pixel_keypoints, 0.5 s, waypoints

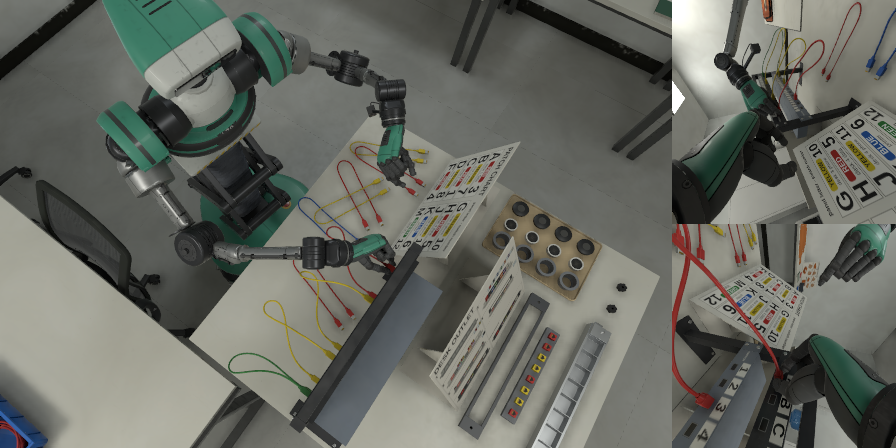R 132 105 1058, 67 63 40, 56 -78 28, 1, tips 17 36 124, 16 57 126, 6 46 62, -10 43 56, -22 42 51. L 183 -121 1105, 63 70 34, 65 -72 26, 15, tips 15 -25 124, 15 -68 126, 7 -43 74, -10 -40 66, -22 -39 60. Base. Camera 1310, 0 -36 -93

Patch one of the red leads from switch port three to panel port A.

R524524499554571499556565497t503534483i507464479m500500500r500499500l501499500 L543378500575422502565439500t500500500i500500500m500500499r500500500l500500500 B500500500
